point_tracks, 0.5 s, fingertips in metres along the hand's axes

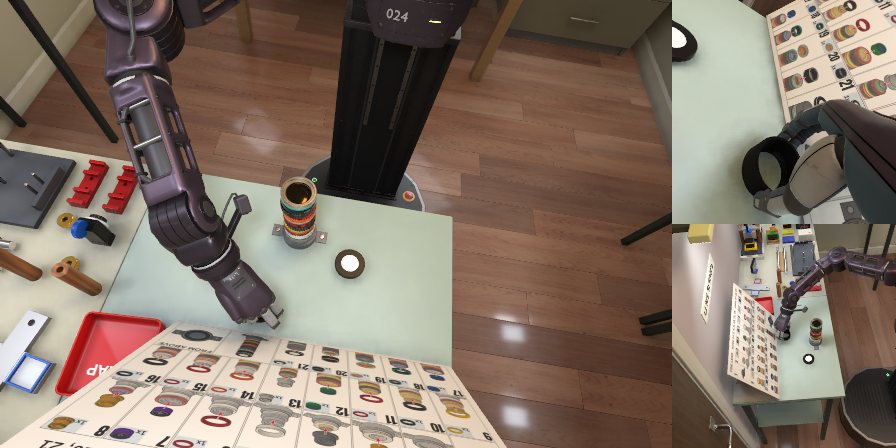R -123 127 586, -8 45 89, 72 65 -27, 48, tips 13 8 105, 20 69 105, 6 69 105, -8 34 52, -17 33 47. Base. Camera 621, 8 -45 -89
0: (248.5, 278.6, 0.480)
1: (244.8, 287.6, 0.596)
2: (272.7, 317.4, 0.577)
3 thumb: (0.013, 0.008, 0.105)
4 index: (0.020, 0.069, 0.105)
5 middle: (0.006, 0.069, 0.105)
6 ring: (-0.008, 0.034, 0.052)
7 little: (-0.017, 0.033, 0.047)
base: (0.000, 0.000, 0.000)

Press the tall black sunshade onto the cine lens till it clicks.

0: (241.5, 239.3, 0.395)
1: (242.4, 262.4, 0.509)
2: (267.7, 288.8, 0.494)
3 thumb: (0.014, 0.028, 0.102)
4 index: (0.020, 0.060, 0.104)
5 middle: (0.005, 0.058, 0.103)
6 ring: (-0.008, 0.034, 0.049)
7 little: (-0.018, 0.033, 0.044)
